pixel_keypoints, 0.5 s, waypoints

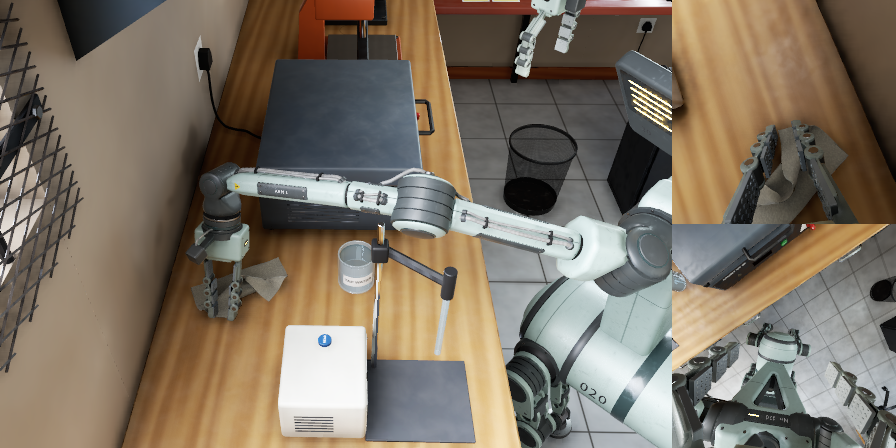R 383 -300 1205, 1 73 68, 72 -47 50, 116. L -204 151 1173, -6 91 41, -98 -13 14, 25. Camera 932, -1 -73 -68

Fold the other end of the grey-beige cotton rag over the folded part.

R717165500 L381536503376624501389626503
